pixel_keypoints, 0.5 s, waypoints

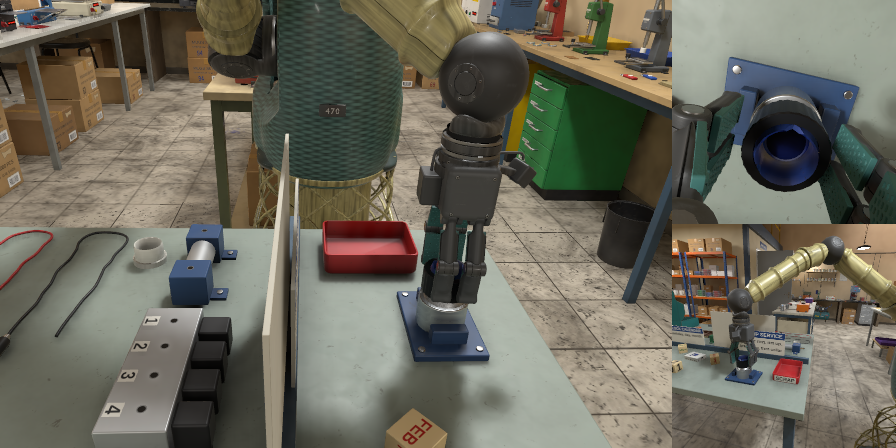R 137 58 603, -5 89 46, -1 46 -89, 70. Base. Camera 1270, 4 -88 -46

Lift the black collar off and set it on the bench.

R625434498604548486615595514 B500500500
